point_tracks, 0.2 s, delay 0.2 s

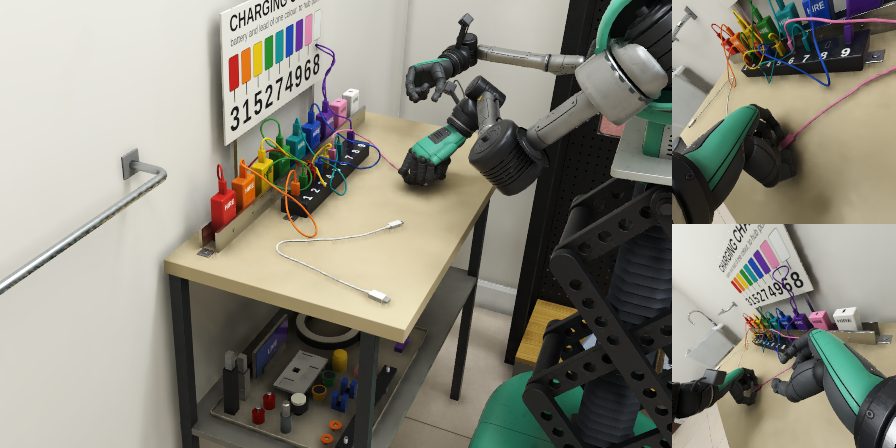R 195 -282 1758, -6 76 -65, -100 -6 2, 15, tips 15 26 124, 15 68 125, 7 43 74, -10 40 66, -21 39 59. L 179 -81 1651, -7 83 55, 91 -17 37, 12, tips 17 -28 106, 17 -66 108, 6 -44 74, -10 -41 66, -21 -39 60. Base. Camera 744, 4 -87 -50
0: (423.1, 61.1, 1.836)
1: (431.7, 95.6, 1.758)
2: (415.8, 94.6, 1.759)
3: (0.015, 0.026, 0.124)
4: (0.015, 0.068, 0.125)
5: (0.007, 0.043, 0.074)
6: (-0.010, 0.040, 0.066)
7: (-0.021, 0.039, 0.059)
10: (429.3, 131.6, 1.585)
11: (428.4, 182.4, 1.657)
12: (415.0, 184.8, 1.645)
13: (0.017, -0.028, 0.106)
14: (0.017, -0.066, 0.108)
15: (0.006, -0.044, 0.074)
16: (-0.010, -0.041, 0.066)
17: (-0.021, -0.039, 0.060)
base: (0.000, 0.000, 0.000)

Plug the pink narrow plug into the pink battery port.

0: (423.2, 61.0, 1.836)
1: (431.6, 95.5, 1.758)
2: (415.9, 94.6, 1.758)
10: (428.9, 134.3, 1.587)
11: (428.0, 184.9, 1.659)
12: (414.5, 187.2, 1.647)
15: (0.006, -0.044, 0.075)
17: (-0.021, -0.039, 0.059)
